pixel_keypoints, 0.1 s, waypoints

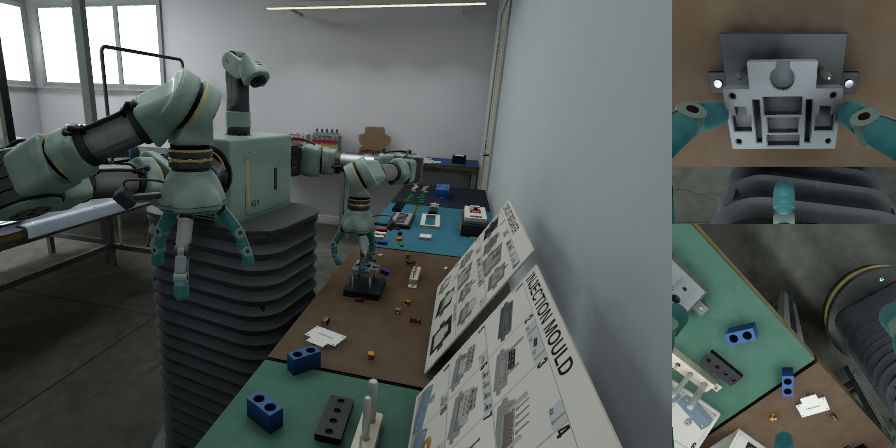R -209 66 655, -3 96 26, -6 -26 96, 142, tips 0 -82 147, 71 41 147, -71 41 147. L 54 104 1171, -3 96 27, 24 27 -93, 85, tips 0 51 147, 45 -27 147, -41 -24 147. Base. Camera 485, 4 -96 -26

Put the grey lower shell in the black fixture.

R357448500345597500373539500 L521494500524567506515549495t500497500i497503500m500500500 B500501500
